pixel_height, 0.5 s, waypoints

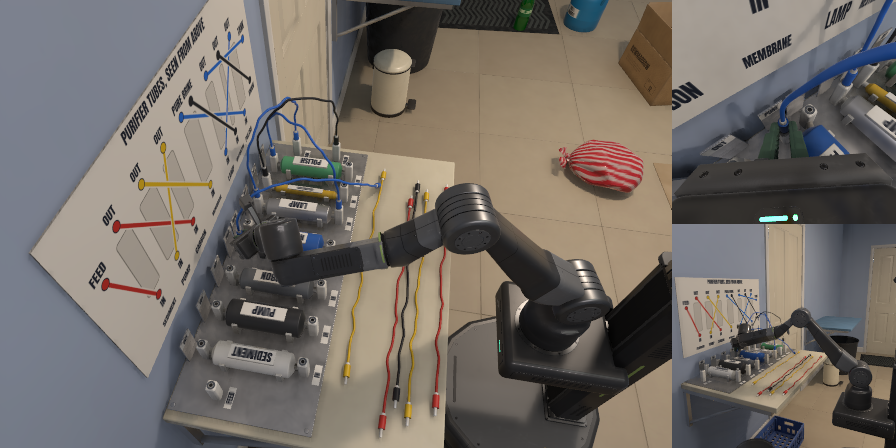R -230 911 663, -52 69 51, 69 -1 72, 13. Base. Camera 999, 0 79 61, 100 0 0

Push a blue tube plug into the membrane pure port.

R242236087498501498515 B500500500
